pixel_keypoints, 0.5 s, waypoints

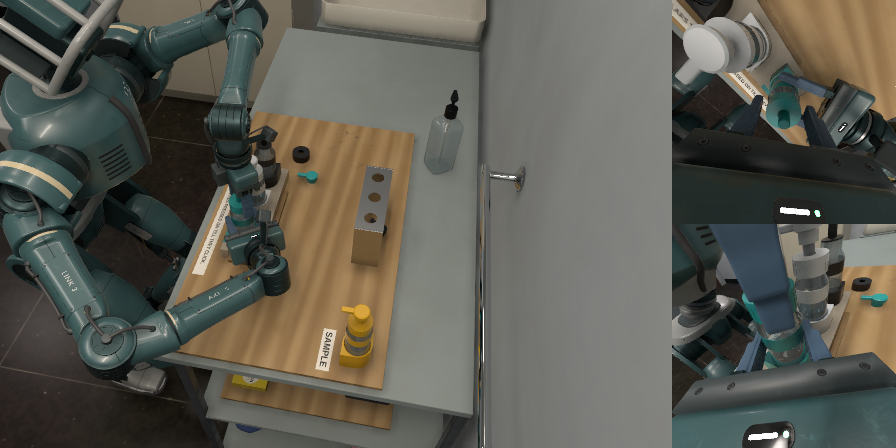R -201 -12 1168, -40 -52 75, 91 -30 28, 48. L -196 -48 1121, -3 63 78, 50 68 -53, 57. Base. Camera 1004, 3 -63 -78

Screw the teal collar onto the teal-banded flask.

R423536500393496501419484499 L399401500412469514399459487 B500500500
